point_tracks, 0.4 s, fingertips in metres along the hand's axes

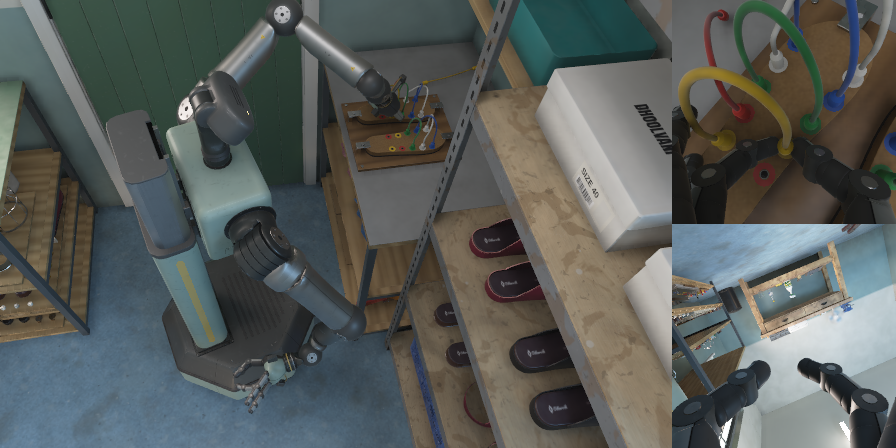R -301 487 1667, -94 30 -16, 31 61 -73, 22, tips 0 -21 145, 23 103 129, 0 19 147, -23 103 129. L 183 -366 1731, 28 5 96, 69 68 -24, 6, tips 0 14 143, 23 -78 145, 0 -10 144, -23 -78 145. Base. Camera 2089, 4 -54 -84
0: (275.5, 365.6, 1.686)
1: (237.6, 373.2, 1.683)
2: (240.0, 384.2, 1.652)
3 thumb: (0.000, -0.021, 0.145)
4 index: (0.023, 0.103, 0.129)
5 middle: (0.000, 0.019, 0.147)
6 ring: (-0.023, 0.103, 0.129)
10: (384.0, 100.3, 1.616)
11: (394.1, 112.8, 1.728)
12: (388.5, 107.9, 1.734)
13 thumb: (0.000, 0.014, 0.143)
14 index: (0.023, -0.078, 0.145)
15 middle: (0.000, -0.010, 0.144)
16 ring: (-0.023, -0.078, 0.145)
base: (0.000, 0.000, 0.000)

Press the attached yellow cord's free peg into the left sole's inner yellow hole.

0: (275.5, 365.5, 1.686)
1: (237.6, 373.1, 1.683)
2: (240.0, 384.2, 1.652)
5 middle: (0.000, 0.019, 0.146)
10: (383.6, 102.5, 1.623)
11: (393.0, 114.4, 1.736)
12: (388.6, 110.6, 1.741)
13 thumb: (0.000, -0.017, 0.124)
14 index: (0.023, -0.077, 0.145)
15 middle: (0.000, 0.033, 0.110)
